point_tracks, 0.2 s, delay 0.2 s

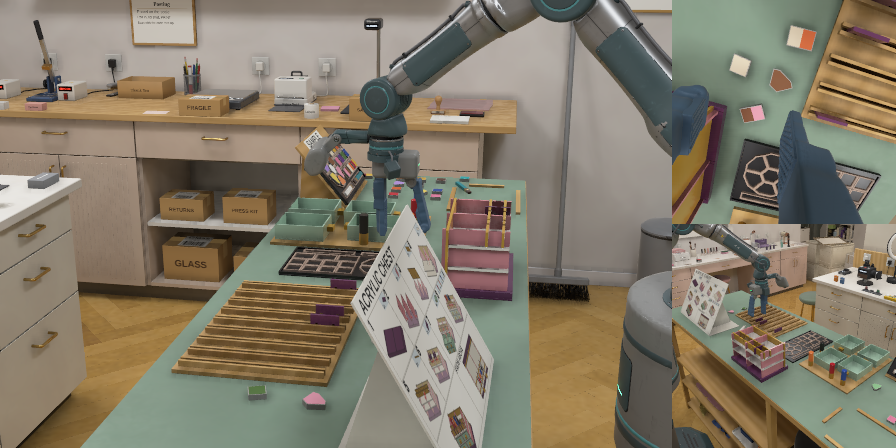R 95 7 1659, 2 95 31, -98 -4 19, 63. Base. Camera 1522, -1 -95 -30
0: (385.3, 164.9, 1.622)
1: (407.3, 227.7, 1.651)
2: (363.7, 225.7, 1.667)
base: (0.000, 0.000, 0.000)

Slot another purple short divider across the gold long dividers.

0: (344.9, 180.3, 1.559)
1: (368.0, 245.5, 1.588)
2: (323.1, 243.1, 1.604)
